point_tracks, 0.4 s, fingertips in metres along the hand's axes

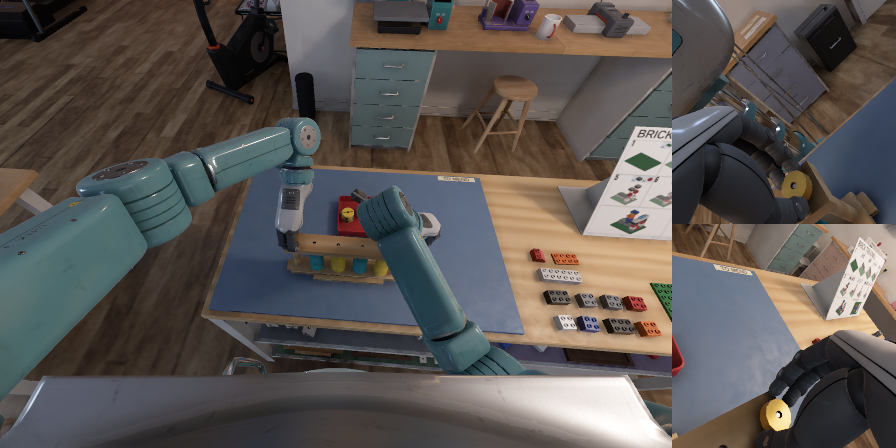R 165 48 607, 0 56 83, 92 -33 22, 32, tips 12 22 124, 24 69 125, 6 69 125. L -96 31 617, 1 57 82, 8 -82 56, 18, tips 14 -30 124, 24 -64 125, 6 -61 124. Base. Head 0 56. Camera 687, 0 -56 -83
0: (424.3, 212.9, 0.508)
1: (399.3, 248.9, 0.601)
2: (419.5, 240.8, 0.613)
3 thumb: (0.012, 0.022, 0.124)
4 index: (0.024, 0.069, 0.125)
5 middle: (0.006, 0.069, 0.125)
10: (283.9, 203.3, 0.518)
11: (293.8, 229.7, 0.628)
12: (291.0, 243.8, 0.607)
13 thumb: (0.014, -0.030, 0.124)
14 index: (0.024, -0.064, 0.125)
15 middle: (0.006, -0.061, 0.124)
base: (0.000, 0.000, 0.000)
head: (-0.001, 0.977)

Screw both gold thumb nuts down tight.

0: (424.3, 211.4, 0.505)
1: (399.8, 250.2, 0.596)
2: (418.8, 237.4, 0.614)
3 thumb: (0.015, 0.020, 0.124)
4 index: (0.024, 0.073, 0.125)
5 middle: (0.006, 0.072, 0.125)
10: (282.1, 203.2, 0.518)
11: (291.6, 232.2, 0.624)
12: (289.9, 240.6, 0.611)
13 thumb: (0.014, -0.050, 0.117)
14 index: (0.022, -0.051, 0.120)
15 middle: (0.006, -0.054, 0.121)
head: (-0.003, 0.977)
